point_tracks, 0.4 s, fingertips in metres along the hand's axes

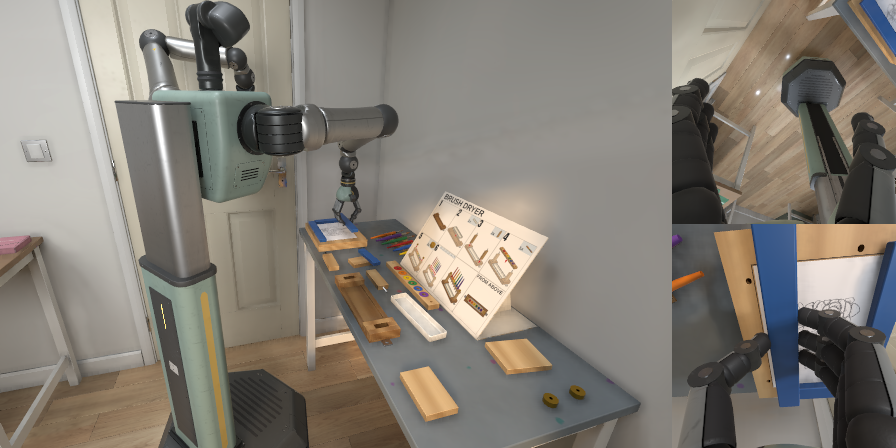R 44 -18 1404, -2 94 35, -96 8 -28, 23, tips 0 -21 144, 23 20 146, 0 20 147, -23 20 147. L -352 -342 1381, -1 93 36, 80 22 -55, 126, tips 0 76 145, 23 -74 147, 0 -74 147, -23 -74 147. Base. Camera 575, 1 -93 -36
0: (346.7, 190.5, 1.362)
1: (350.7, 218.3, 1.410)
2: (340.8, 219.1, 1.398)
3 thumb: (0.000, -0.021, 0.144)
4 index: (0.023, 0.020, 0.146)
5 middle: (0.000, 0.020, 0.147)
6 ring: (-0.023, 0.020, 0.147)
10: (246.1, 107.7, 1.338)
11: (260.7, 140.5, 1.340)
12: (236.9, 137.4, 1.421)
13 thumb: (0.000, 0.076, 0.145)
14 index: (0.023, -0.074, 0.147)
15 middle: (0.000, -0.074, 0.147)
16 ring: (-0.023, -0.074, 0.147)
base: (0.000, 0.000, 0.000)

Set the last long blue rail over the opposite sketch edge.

0: (346.5, 191.5, 1.364)
1: (348.8, 219.3, 1.411)
2: (342.3, 219.8, 1.403)
3 thumb: (0.000, -0.006, 0.139)
4 index: (0.023, 0.013, 0.144)
5 middle: (0.000, 0.012, 0.145)
6 ring: (-0.023, 0.012, 0.145)
10: (246.2, 107.8, 1.337)
11: (260.8, 140.6, 1.340)
12: (237.0, 137.5, 1.421)
